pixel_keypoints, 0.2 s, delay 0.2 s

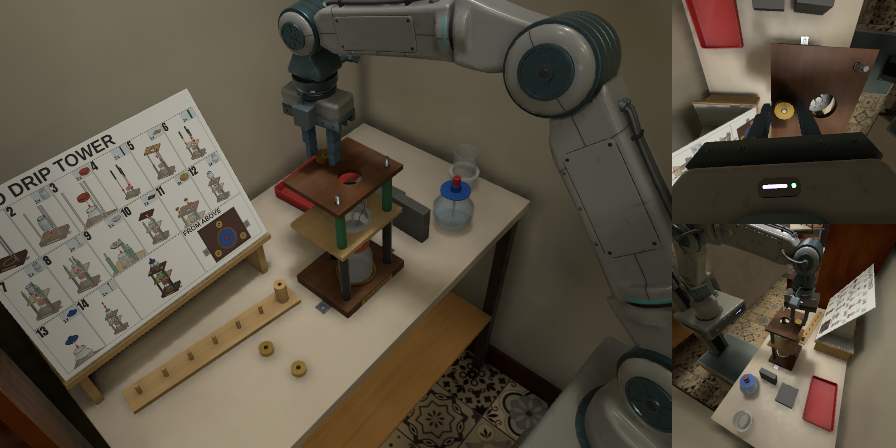R -22 -121 914, 7 71 70, 81 37 -45, 37. Camera 844, -7 -71 -70

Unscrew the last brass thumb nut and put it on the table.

R480300500486378508487407491
